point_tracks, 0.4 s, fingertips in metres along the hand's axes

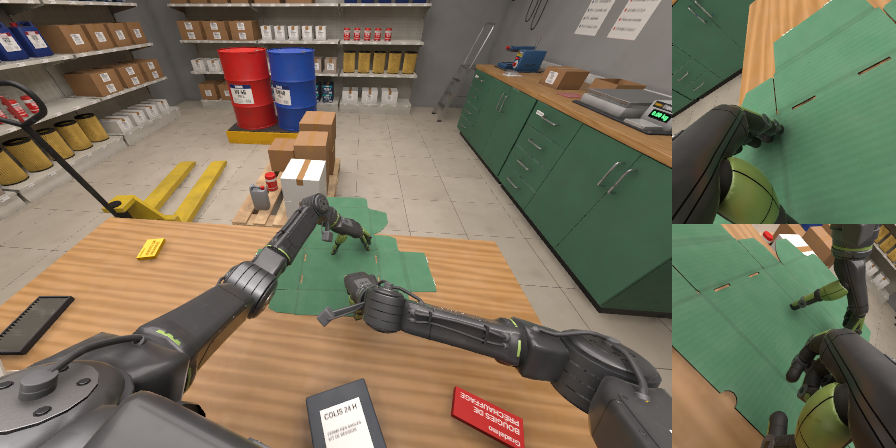R 43 206 620, -2 67 74, -22 -72 66, 18, tips 17 24 106, 17 70 107, 6 44 74, -10 40 66, -21 39 59. L 51 87 805, 3 73 68, -98 15 -11, 96, tips 14 15 122, 21 -105 124, 4 -105 124, -13 -107 122, -27 -102 104. Base. Head 19 42. Camera 1418, 0 -74 -67
0: (355.2, 278.4, 0.531)
1: (353.4, 308.2, 0.607)
2: (349.6, 294.5, 0.632)
3 thumb: (0.017, 0.024, 0.106)
4 index: (0.017, 0.070, 0.107)
5 middle: (0.006, 0.044, 0.074)
6 ring: (-0.010, 0.040, 0.066)
7 little: (-0.021, 0.039, 0.059)
10: (350.5, 222.7, 0.723)
11: (333.4, 251.1, 0.798)
12: (366.4, 245.7, 0.811)
13 thumb: (0.014, 0.015, 0.122)
14 index: (0.021, -0.105, 0.124)
15 middle: (0.004, -0.105, 0.124)
16 ring: (-0.013, -0.107, 0.122)
17 little: (-0.027, -0.102, 0.104)
base: (0.000, 0.000, 0.000)
head: (0.333, 0.737)

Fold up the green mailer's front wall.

0: (355.1, 278.1, 0.532)
1: (353.4, 307.9, 0.608)
2: (349.6, 294.3, 0.633)
3 thumb: (0.017, 0.023, 0.106)
5 middle: (0.006, 0.044, 0.075)
6 ring: (-0.010, 0.041, 0.067)
10: (350.5, 228.3, 0.732)
11: (332.5, 256.1, 0.804)
12: (365.3, 251.4, 0.819)
13 thumb: (0.016, 0.010, 0.124)
15 middle: (0.003, -0.108, 0.126)
17 little: (-0.029, -0.105, 0.102)
